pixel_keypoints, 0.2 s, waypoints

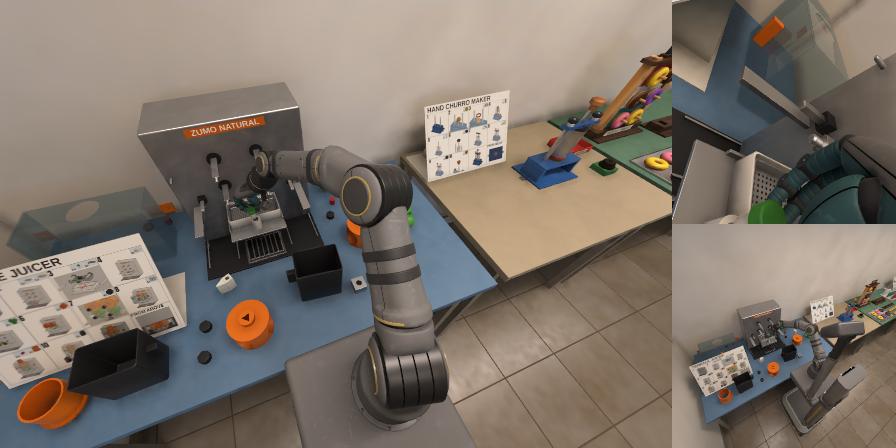R -248 -44 781, 2 53 85, -98 -15 12, 17, tips 12 25 104, 18 57 105, 4 52 105. Base. Camera 785, 0 -64 -77

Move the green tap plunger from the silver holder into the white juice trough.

R403435506419477504413476502t502511497i499496499m500495498 B500500500
